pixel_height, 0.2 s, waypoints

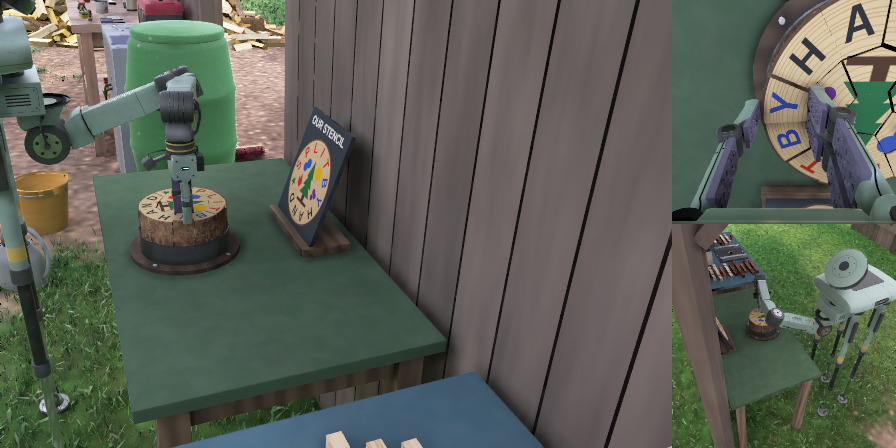R -320 634 1321, 1 100 0, -37 1 93, 43. Base. Camera 775, 2 44 90, 100 -4 0

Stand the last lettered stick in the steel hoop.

R184210141500499501509 B500500500
